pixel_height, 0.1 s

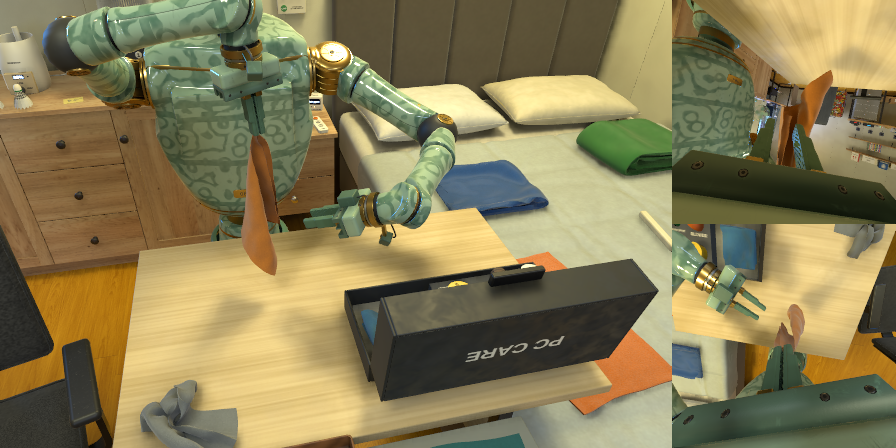R -144 415 861, 9 100 1, -82 8 -56, 2. L -46 627 872, -88 36 31, -34 0 -94, 26. Base. Camera 811, 0 59 81, 100 0 0

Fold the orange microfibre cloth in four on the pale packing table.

R256126396500500500498 L305217180502500505496 B500500500
